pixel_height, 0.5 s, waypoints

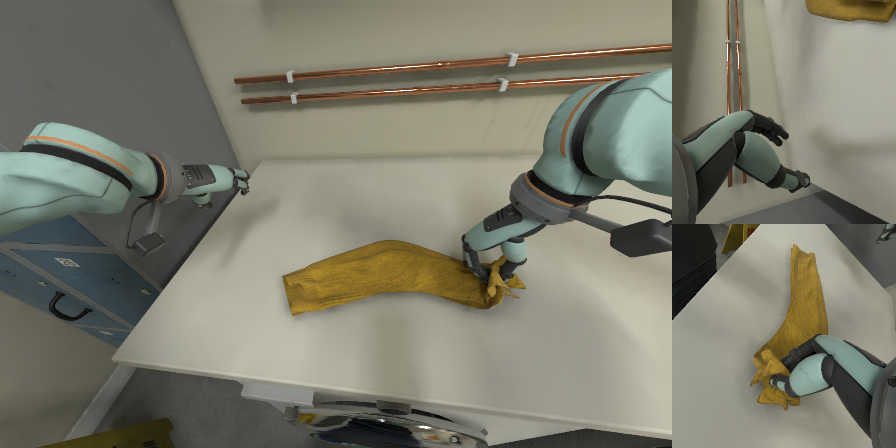R 204 287 185, 36 92 -18, -82 40 41, 0, tips 15 34 104, 17 48 105, 5 46 104. L -225 225 342, -31 76 57, -84 7 -54, 52, tips 13 -7 105, 18 -72 106, 3 -71 105. Base. Head 15 24. Camera 330, -6 67 74, 100 8 0

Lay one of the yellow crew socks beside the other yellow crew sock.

R486273042484500469500t503533479i499476487m498491495 L224195104499500500501t500500500i500500500m500500500 B500500500 E499504
